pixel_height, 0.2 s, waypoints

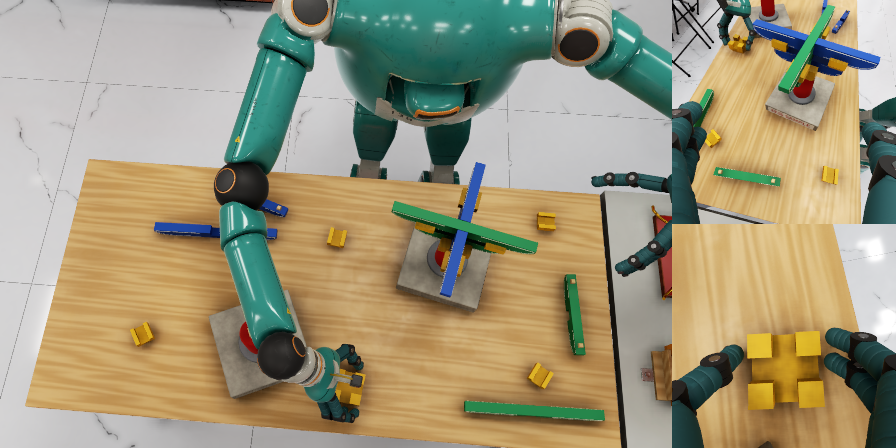R 21 1136 125, 48 87 -11, -22 0 -98, 67, tips 0 -42 145, 12 42 146, -12 42 146. L 426 879 345, -76 64 -10, -10 4 99, 126, tips 0 75 145, 12 -74 147, -12 -74 147. Base. Camera 1168, -1 93 37, 100 1 0

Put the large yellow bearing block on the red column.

R351387027500500500490t500505500i500496500m500497500 L613222289 B500500500
